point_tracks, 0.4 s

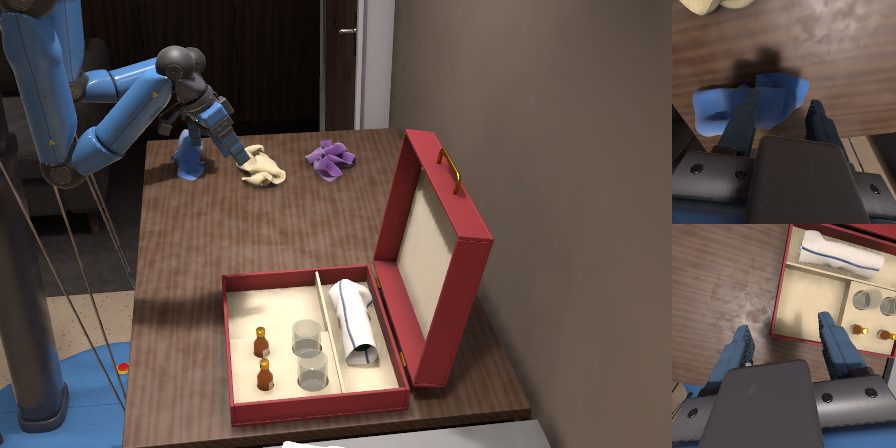R -211 -146 1766, 46 72 52, 48 29 -83, 68. L -376 -243 2354, 1 81 58, -27 57 -78, 50. Base. Camera 1172, 1 -85 -53
0: (202.6, 106.7, 1.704)
1: (225.6, 148.1, 1.803)
2: (241.9, 157.4, 1.730)
10: (194.5, 96.4, 2.284)
11: (194.2, 141.6, 2.327)
12: (204.1, 129.3, 2.381)
base: (0.000, 0.000, 0.000)

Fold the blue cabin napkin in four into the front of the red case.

0: (202.5, 106.7, 1.704)
1: (225.5, 148.1, 1.803)
2: (241.8, 157.4, 1.730)
10: (194.6, 104.1, 2.279)
11: (198.0, 148.9, 2.322)
12: (200.4, 137.6, 2.374)
